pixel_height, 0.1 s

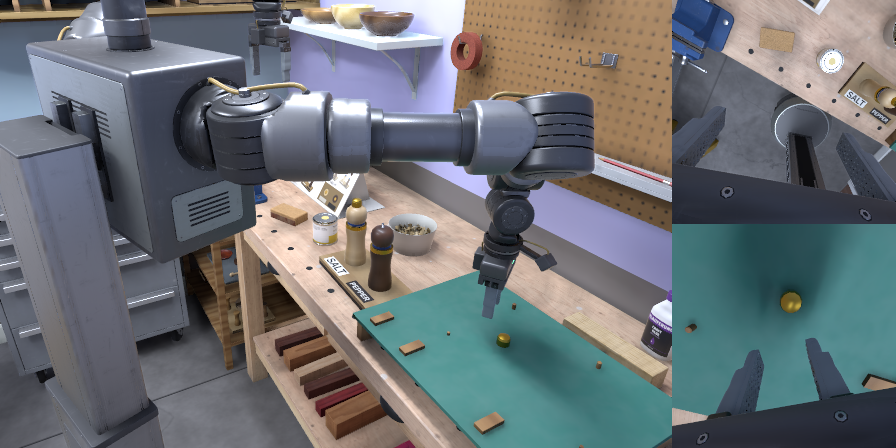R 310 595 823, 0 100 0, -48 0 -88, 43. L -170 257 1372, 0 100 0, 72 0 -69, 110. Base. Camera 725, 0 45 89, 100 -1 0

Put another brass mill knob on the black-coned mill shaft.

R503317118500492499500 L269073468 B500500500
